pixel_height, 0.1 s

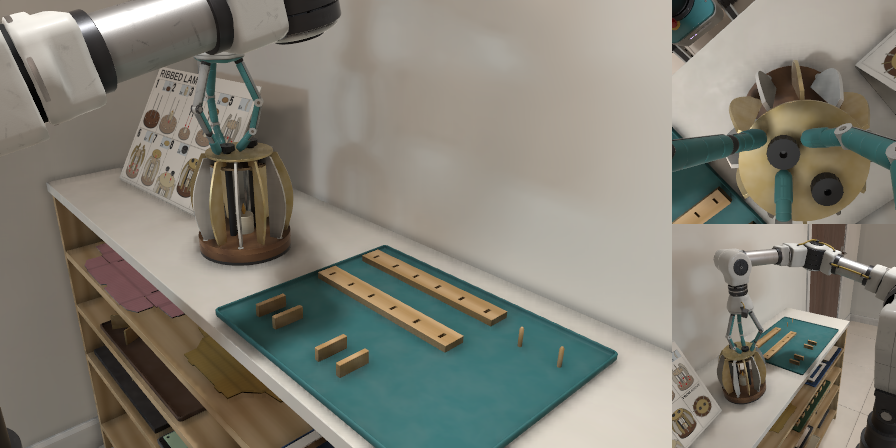R -194 274 1006, 0 100 1, 49 -1 87, 33, tips 0 -23 199, 20 11 199, -20 11 199. Base. Camera 478, 0 39 92, 100 1 0

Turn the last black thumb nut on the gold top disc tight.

R226144205499502500495t500504500i497498500m504498500 B500500500
